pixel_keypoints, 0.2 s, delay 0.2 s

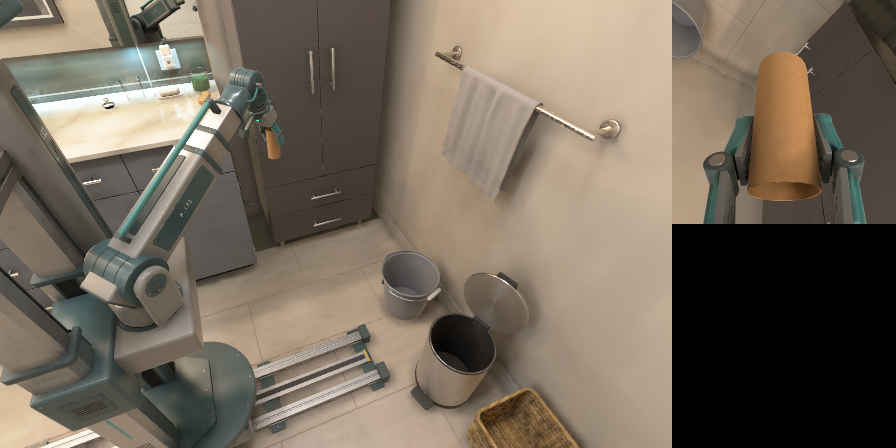R -207 -284 1134, 16 45 88, -89 -32 33, 42. Base. Camera 1559, 0 -73 -69

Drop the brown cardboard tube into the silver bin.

R457369492475410490463402491
